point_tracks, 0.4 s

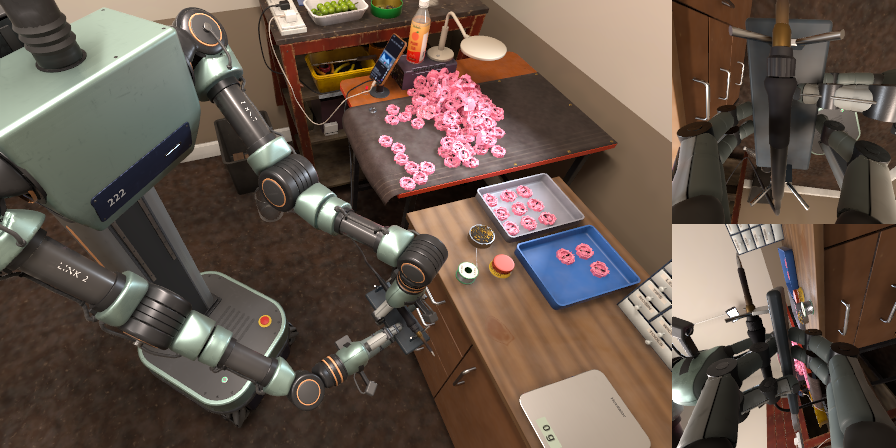R 131 235 871, 83 -40 39, -17 47 86, 8, tips 0 -12 145, 12 12 146, -12 14 147. L 133 198 889, -9 58 81, -85 39 -37, 64, tips 0 41 145, 12 -40 147, -12 -39 147. Camera 1605, -1 -62 -79
0: (350.0, 357.8, 0.824)
1: (396.0, 327.3, 0.859)
2: (392.2, 330.3, 0.883)
3: (0.000, -0.012, 0.145)
4: (0.012, 0.012, 0.146)
5: (-0.012, 0.014, 0.147)
10: (406.4, 287.1, 0.791)
11: (378.9, 319.3, 0.873)
12: (408.3, 302.0, 0.904)
13: (0.000, 0.041, 0.145)
14: (0.012, -0.040, 0.147)
15: (-0.012, -0.039, 0.147)

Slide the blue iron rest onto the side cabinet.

0: (350.1, 357.5, 0.825)
1: (397.3, 326.2, 0.852)
2: (391.2, 330.9, 0.890)
3: (0.000, -0.024, 0.145)
4: (0.012, 0.023, 0.147)
5: (-0.012, 0.024, 0.147)
10: (406.1, 287.1, 0.791)
11: (381.3, 317.8, 0.875)
12: (405.6, 303.6, 0.901)
13: (0.000, 0.016, 0.140)
14: (0.012, -0.018, 0.143)
15: (-0.012, -0.018, 0.143)
